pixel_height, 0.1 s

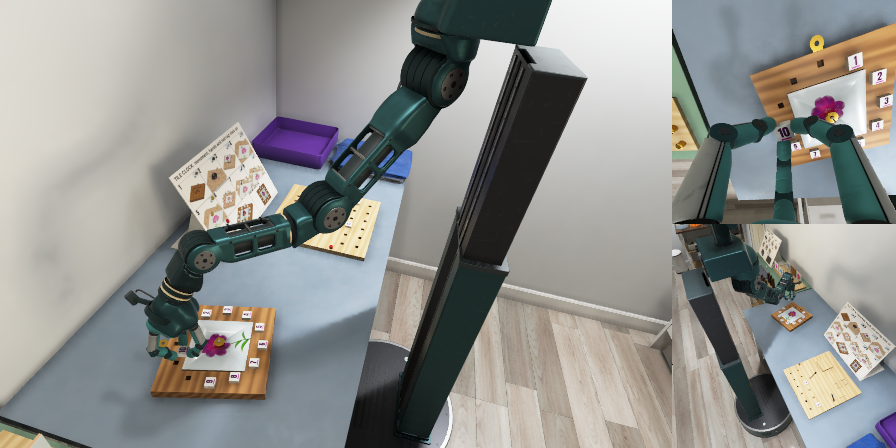R -256 735 508, 1 100 0, 73 -1 68, 21, tips 0 -20 152, 15 9 152, -17 10 152. Base. Camera 857, 5 60 80, 100 -9 0

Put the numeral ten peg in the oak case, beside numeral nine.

R181352116499499500485t500508496i492495496m509491495 B500500500
